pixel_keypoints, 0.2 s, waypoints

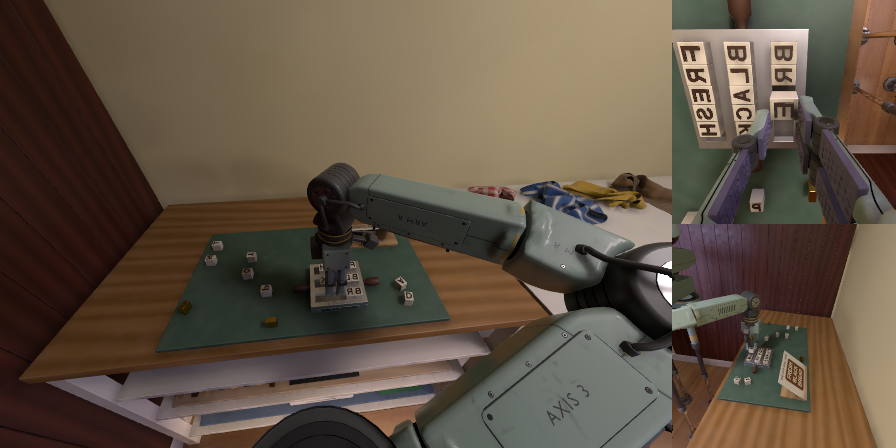R -3 136 515, 0 78 62, 10 62 -78, 23. Base. Camera 514, 0 -79 -62

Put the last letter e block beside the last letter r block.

R498537518497587498498597533 B499500500
